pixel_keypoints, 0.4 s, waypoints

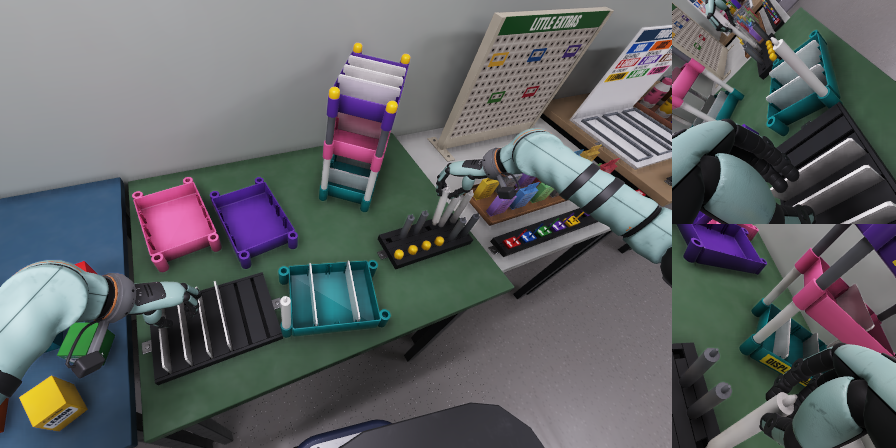R 264 -71 752, -11 60 79, -79 -53 30, 5, tips 15 34 102, 21 55 105, 3 47 100. L -266 157 542, -11 61 79, -79 43 -44, 22, tips 12 -22 105, 18 -56 105, 4 -57 105. Base. Camera 1437, 11 -61 -79

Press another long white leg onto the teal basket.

R641347382618422399611416397t502521488i496484494m501494497 L320588500332646502353628498t500500500i500500500m500500500 B500500500
